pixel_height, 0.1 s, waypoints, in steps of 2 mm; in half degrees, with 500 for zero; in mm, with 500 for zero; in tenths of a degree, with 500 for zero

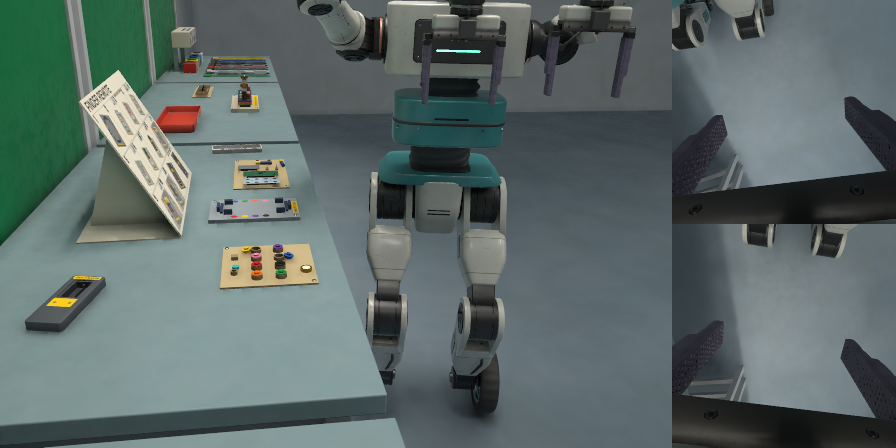R 260 210 1245, 0 100 0, 100 0 -7, 128. L 519 190 1252, 0 100 0, 100 0 -7, 128. Base. Camera 1252, 1 37 93, 100 -2 0

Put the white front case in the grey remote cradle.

R458098521500500500500 L581090531500500500500 B551500500
